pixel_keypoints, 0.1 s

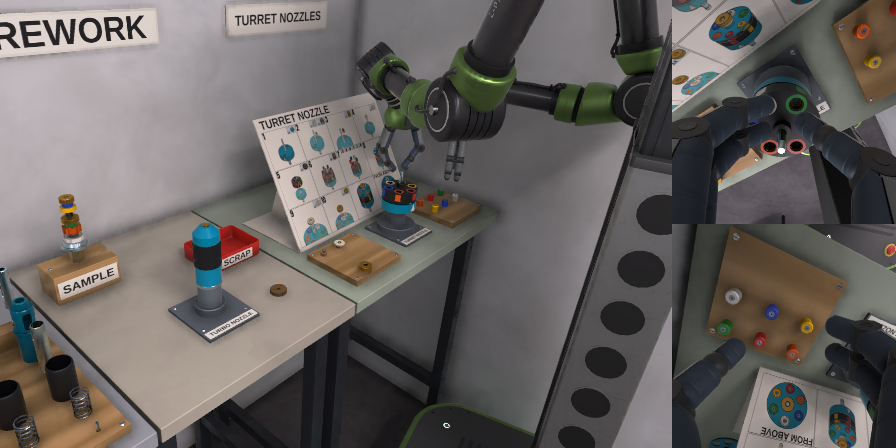R 294 -139 1341, -6 89 45, -23 43 -87, 60, tips 0 -38 145, 12 39 147, -12 39 147. L 147 -142 1255, -6 88 46, 98 -3 18, 15, tips 0 16 145, 12 -16 146, -12 -16 147. Base. Camera 602, 6 -89 -46

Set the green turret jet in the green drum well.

R616358539611418530606429547t500512500i500488500m500488500 L556328473559404476542405472t500500500i500500500m500501500 B500500500
